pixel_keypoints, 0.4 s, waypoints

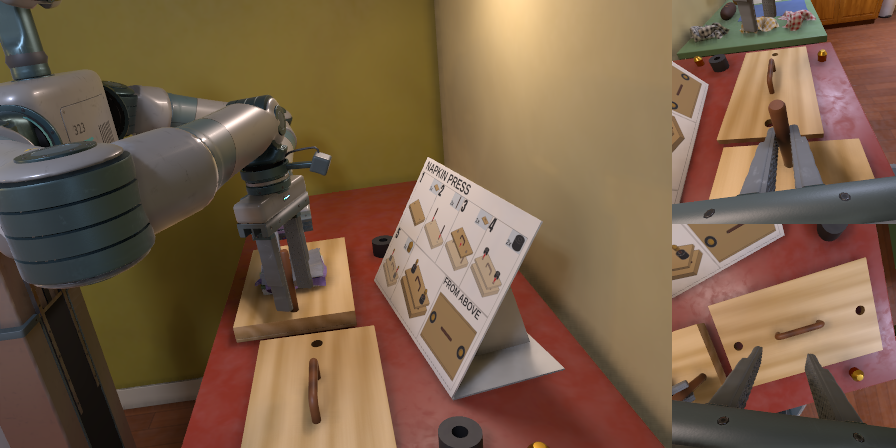R -64 103 801, 18 92 34, -39 39 -84, 59. L -92 108 1024, 17 81 -56, -98 17 -6, 16. Base. Camera 565, -14 -92 -36

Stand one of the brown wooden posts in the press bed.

R441490500 L445509499447586503457583502 B500500500
